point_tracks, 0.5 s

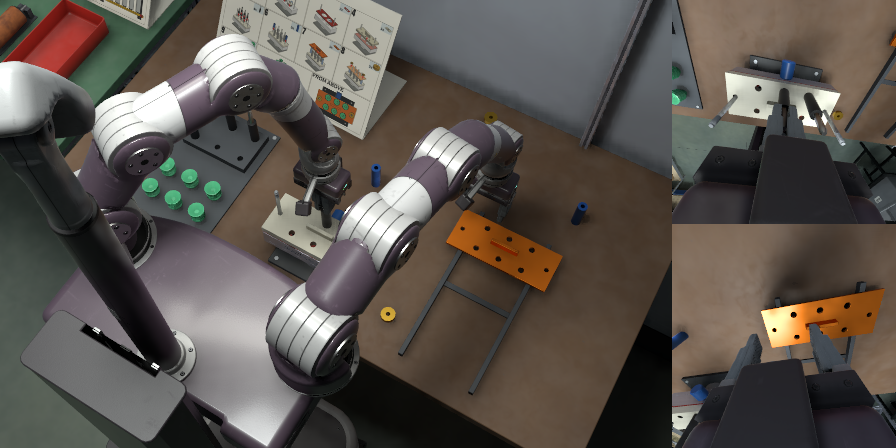R 294 -37 1667, 3 46 89, 86 44 -26, 70. L -21 -39 1593, 4 46 89, 86 44 -27, 9. Base. Camera 1573, -3 -46 -89
0: (491.3, 173.1, 1.560)
1: (462.6, 194.5, 1.678)
2: (503.5, 214.1, 1.655)
10: (320.6, 169.9, 1.487)
11: (330.4, 206.0, 1.590)
12: (317.4, 199.4, 1.597)
base: (0.000, 0.000, 0.000)

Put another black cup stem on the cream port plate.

0: (491.3, 173.1, 1.560)
1: (462.6, 194.6, 1.678)
2: (503.5, 214.2, 1.655)
10: (320.7, 170.4, 1.488)
11: (334.0, 208.3, 1.588)
12: (313.8, 198.1, 1.600)
